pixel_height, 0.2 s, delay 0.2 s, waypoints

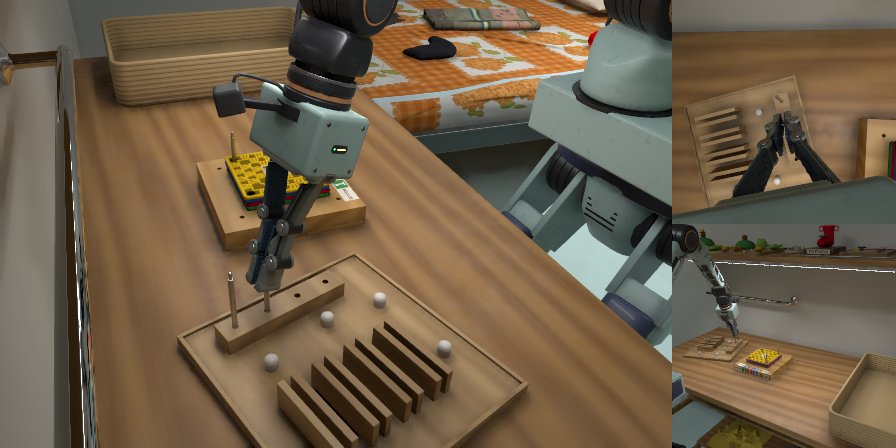R -60 372 450, -27 94 -21, -63 0 78, 4. Camera 459, 2 57 82, 100 -3 0

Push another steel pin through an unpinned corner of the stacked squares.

R265255105499500500496
